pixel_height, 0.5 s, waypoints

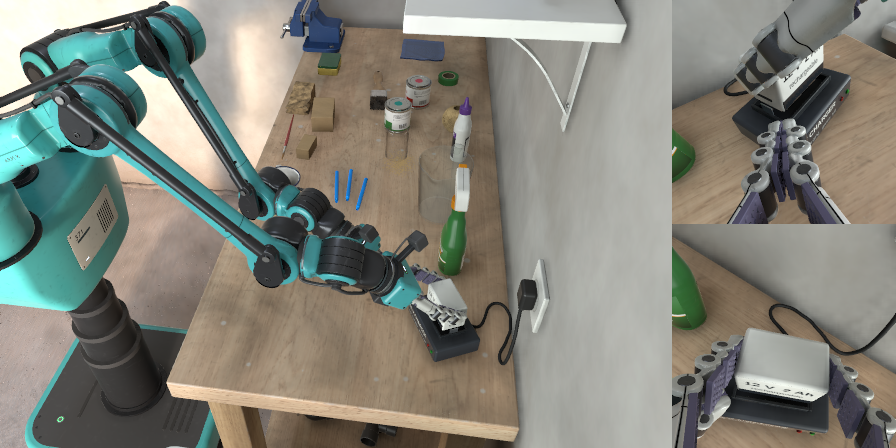R 182 801 647, 74 64 21, 28 0 -96, 74. L 128 842 694, 77 49 -42, -48 0 -88, 0. Camera 895, -2 69 73, 100 2 0

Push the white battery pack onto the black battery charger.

R444307066500500500490 L411293050501500501500
